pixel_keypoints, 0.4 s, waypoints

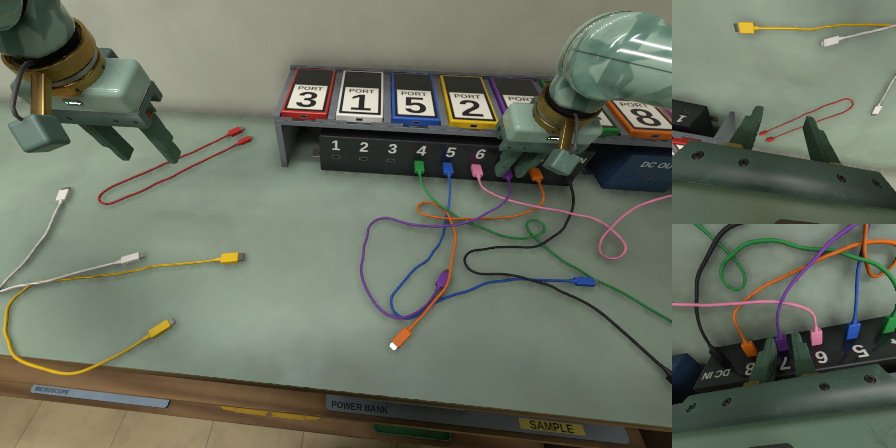R 291 -92 518, 2 40 91, -100 -5 5, 22. L -244 -95 404, 3 40 92, -100 -7 6, 55. Base. Head 6 52. Camera 1229, 0 -62 -78

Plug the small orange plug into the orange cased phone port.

R726340360678422400655432378 L238275499284388500339393499 B500500500 E501500
